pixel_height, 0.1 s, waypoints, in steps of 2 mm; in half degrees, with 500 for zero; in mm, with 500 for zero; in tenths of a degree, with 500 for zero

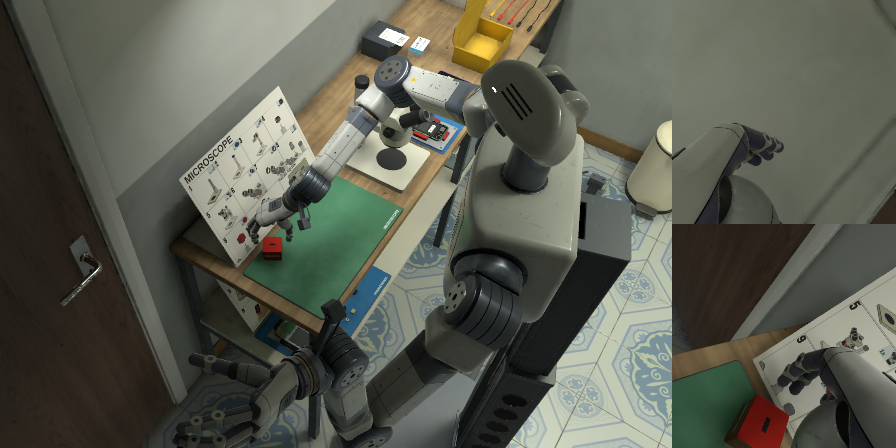R -115 1353 992, 0 100 0, -100 0 -2, 70, tips 15 4 124, 24 89 125, 6 89 125, -10 41 66, -21 39 59. L -148 760 315, -98 -17 0, -6 35 94, 96, tips 15 12 123, 21 -106 124, 4 -106 125, -13 -107 122, -28 -104 102. Base. Camera 2241, 3 79 61, 100 -4 0

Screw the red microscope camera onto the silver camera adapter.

R272239437500500500501t500500500i500500500m500501500r500500499l500500500 L192393740 B500500500
